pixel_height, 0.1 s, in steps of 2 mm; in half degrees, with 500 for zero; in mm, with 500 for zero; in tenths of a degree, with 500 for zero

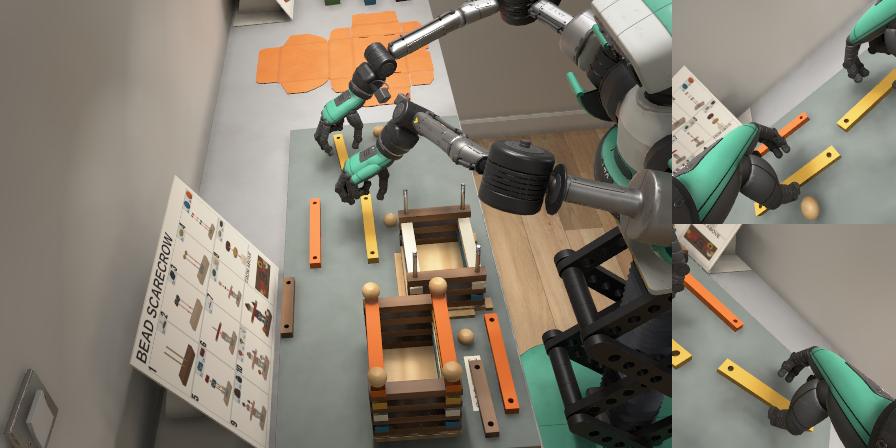R -79 982 1350, 0 100 -1, -98 0 -18, 44, tips 15 17 124, 24 76 125, 7 76 125, -10 40 66, -21 39 59. L -30 958 1140, 1 100 1, 100 -1 -2, 44, tips 15 -18 125, 24 -76 125, 6 -76 125, -10 -41 66, -21 -39 60. Base. Camera 1886, -6 67 74, 100 10 0

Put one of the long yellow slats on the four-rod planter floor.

R341145452500501500499t500500500i500500500m500500500r500500500l500500500 L364197453500494501501t500500500m500499500r500500499l500500500 B500500500
